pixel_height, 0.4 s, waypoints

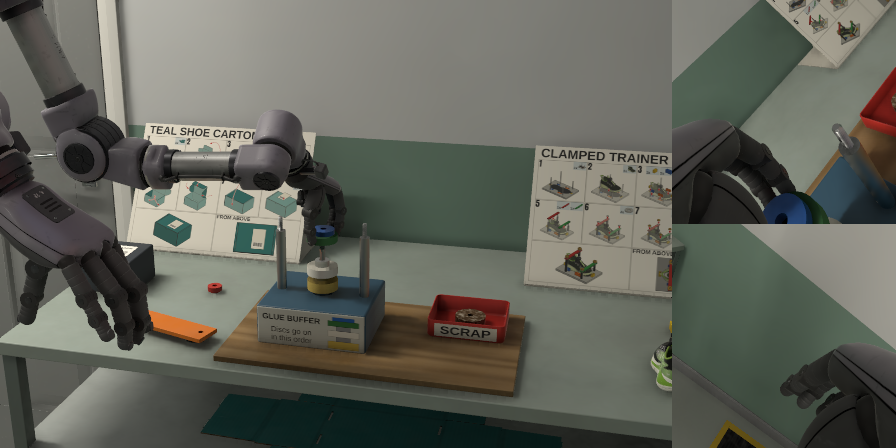R -242 373 800, 0 100 0, 97 0 -25, 96, tips 15 -12 123, 26 105 124, 5 106 125, -16 106 122, -40 102 103. L -26 561 1563, 0 100 0, -57 0 -82, 47, tips 15 -15 124, 23 -77 125, 5 -77 125, -12 -43 56, -28 -40 51. Base. Camera 763, 0 33 94, 100 0 0

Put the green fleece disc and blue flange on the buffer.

L322236193500500500485t501486498i499508499m500507498r500500500l500501500
